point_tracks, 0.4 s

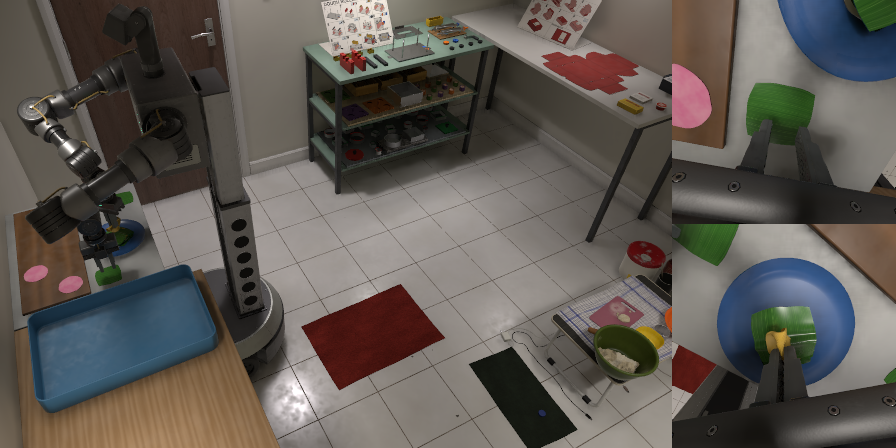R -799 0 1917, 0 74 68, -96 -18 19, 3. L -776 144 1812, -1 74 67, 89 -30 34, 28. Base. Camera 1376, 1 -74 -67
0: (102.6, 197.2, 1.836)
1: (115.2, 223.5, 1.915)
2: (109.5, 222.4, 1.919)
10: (95.9, 239.8, 1.732)
11: (113.6, 263.0, 1.820)
12: (99.0, 267.6, 1.804)
base: (0.000, 0.000, 0.000)

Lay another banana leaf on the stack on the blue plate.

0: (105.7, 205.3, 1.861)
1: (117.8, 230.9, 1.939)
2: (112.4, 229.8, 1.944)
10: (98.1, 245.5, 1.751)
11: (115.5, 268.2, 1.839)
12: (101.0, 272.8, 1.823)
